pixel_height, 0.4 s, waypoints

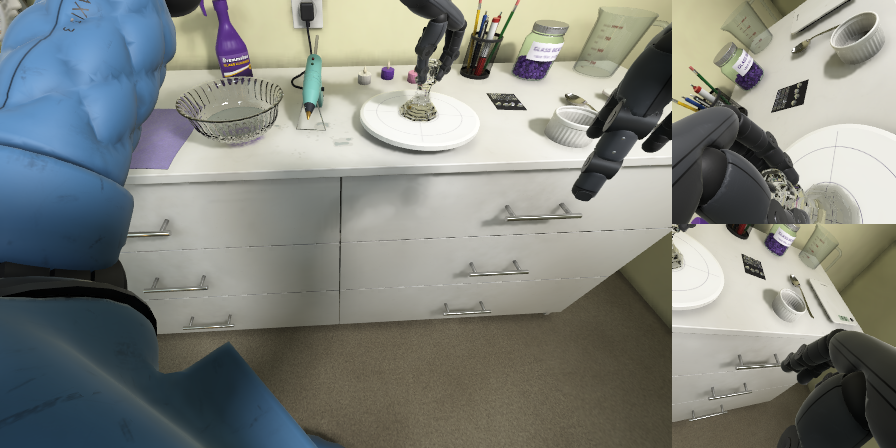R 249 150 222, 0 100 0, 67 0 74, 96, tips 17 -13 122, 29 106 124, 6 107 125, -18 107 121. L 182 200 569, -1 100 7, -84 3 -54, 24, tips 18 -24 123, 25 -61 124, 6 -68 124, -14 -43 57. Camera 313, 0 74 67, 100 0 0

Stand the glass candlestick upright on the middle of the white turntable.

R601153163 L430074108500500501498t500500500i500500500m500500500r500501501
